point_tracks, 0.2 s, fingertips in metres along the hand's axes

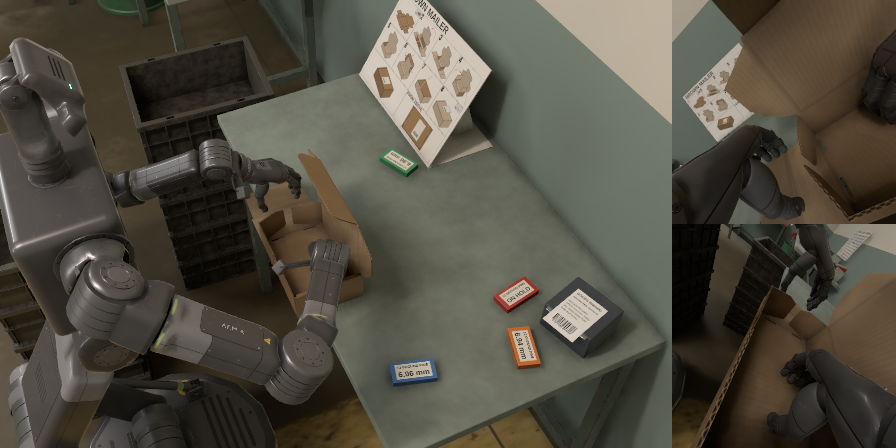R -34 120 1745, 5 65 76, -16 -75 65, 53, tips 15 15 124, 21 86 125, 4 81 125, -12 83 122, -27 86 109. L -131 -57 1838, 16 61 78, -88 44 -16, 66, tips 15 -4 124, 21 -85 126, 4 -86 126, -13 -86 122, -27 -89 109. Base. Camera 1415, -3 -65 -76
0: (316.6, 242.6, 1.654)
1: (322.5, 289.1, 1.722)
2: (317.7, 263.4, 1.769)
3 thumb: (0.015, 0.015, 0.124)
4 index: (0.021, 0.086, 0.125)
5 middle: (0.004, 0.081, 0.125)
6 ring: (-0.012, 0.083, 0.122)
7 little: (-0.027, 0.086, 0.109)
10: (268.2, 165.3, 1.745)
11: (263.4, 206.7, 1.831)
12: (295.9, 191.0, 1.845)
13 thumb: (0.015, -0.004, 0.124)
14 index: (0.021, -0.085, 0.126)
15 middle: (0.004, -0.086, 0.126)
16 ring: (-0.013, -0.086, 0.122)
17 little: (-0.027, -0.089, 0.109)
base: (0.000, 0.000, 0.000)

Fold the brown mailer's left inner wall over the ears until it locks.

0: (316.8, 246.0, 1.659)
1: (322.8, 292.6, 1.726)
2: (318.0, 267.1, 1.774)
3 thumb: (0.015, 0.013, 0.124)
4 index: (0.021, 0.081, 0.125)
7 little: (-0.027, 0.085, 0.109)
10: (277.7, 175.1, 1.731)
11: (270.2, 216.1, 1.816)
12: (301.2, 202.2, 1.833)
13 thumb: (0.015, -0.007, 0.124)
14 index: (0.021, -0.084, 0.126)
15 middle: (0.004, -0.085, 0.126)
16 ring: (-0.013, -0.085, 0.122)
17 little: (-0.027, -0.087, 0.109)
